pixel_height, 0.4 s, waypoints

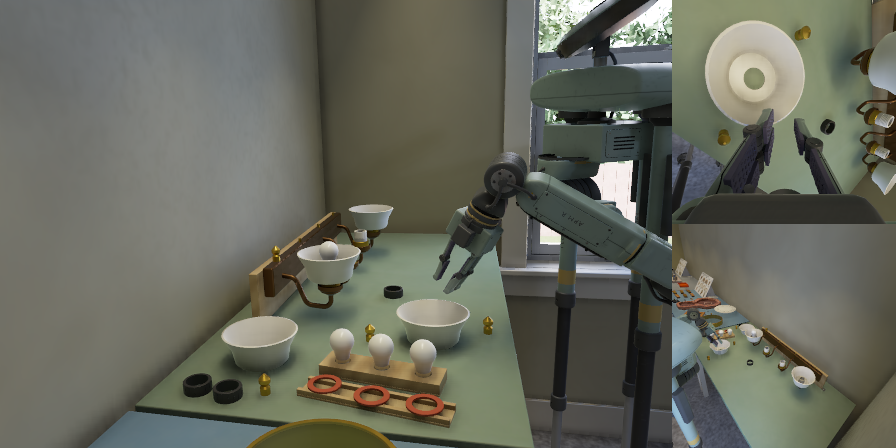R 211 335 997, -35 87 34, -63 -49 61, 26. Base. Camera 454, -1 21 98, 100 5 0

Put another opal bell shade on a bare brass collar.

R472305093499498499500 B500500500
